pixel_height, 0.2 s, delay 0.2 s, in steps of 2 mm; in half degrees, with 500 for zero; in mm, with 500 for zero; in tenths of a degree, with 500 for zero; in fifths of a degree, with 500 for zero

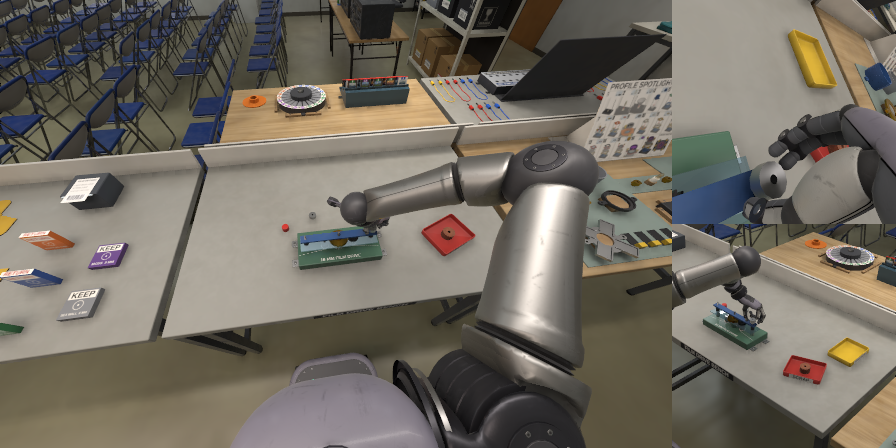R 109 547 372, 0 100 0, 76 0 65, 34, tips 12 16 104, 20 63 105, 5 62 105, -8 34 55. Base. Head -8 55. Camera 1451, 0 82 57, 100 0 0

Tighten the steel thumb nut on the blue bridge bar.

R372226453499381499495t500505500i500496500m500495500r500500500 B500500500 E500499
